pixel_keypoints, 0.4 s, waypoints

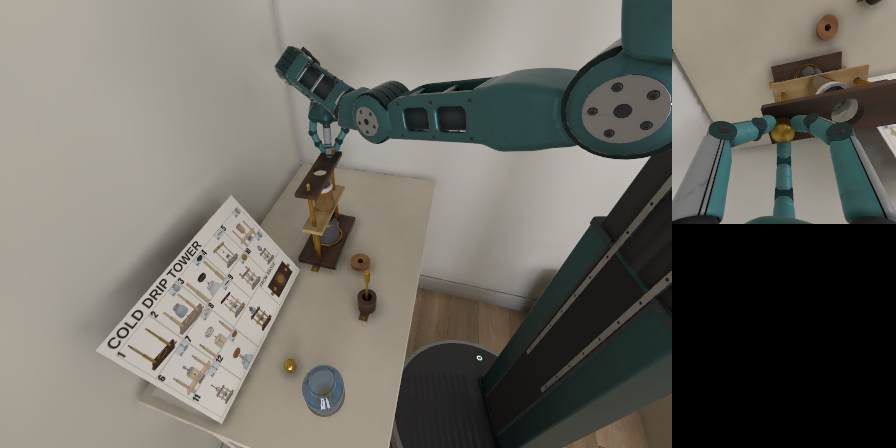R -18 -209 877, 6 71 70, -86 39 -32, 21, tips 0 -20 152, 16 9 152, -16 9 152. Base. Camera 1474, -7 -71 -70

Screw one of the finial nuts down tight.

R489324500500382503486391496t500497500i501501500m499501500 B500500500
